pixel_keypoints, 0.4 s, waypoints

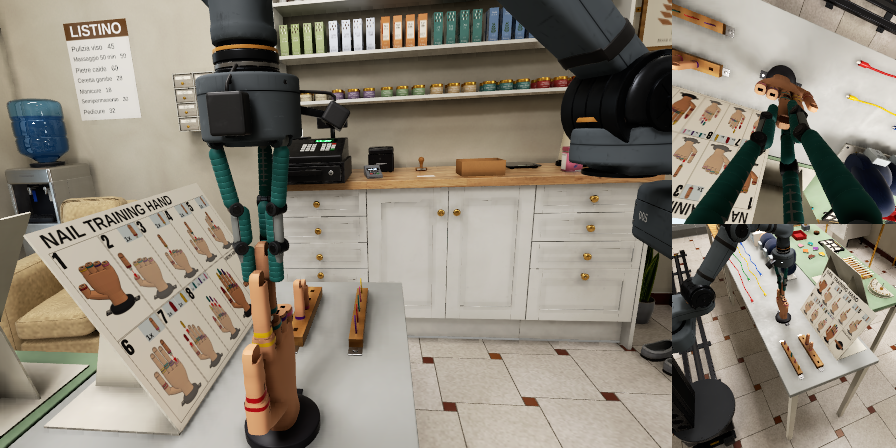R -79 47 428, 4 97 25, 81 11 -57, 19. Base. Camera 1127, -4 -97 -24

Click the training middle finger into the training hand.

R419423510421578503439585516 B500500500
